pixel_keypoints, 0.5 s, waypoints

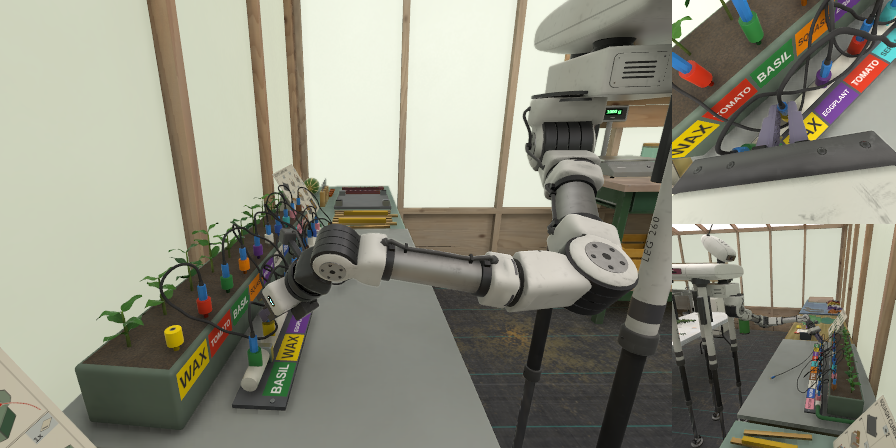R -122 163 612, -55 55 63, 63 -22 74, 12. Base. Camera 413, -2 -96 -28

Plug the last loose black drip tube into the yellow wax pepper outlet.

R463599511430646516439638501 B500500500
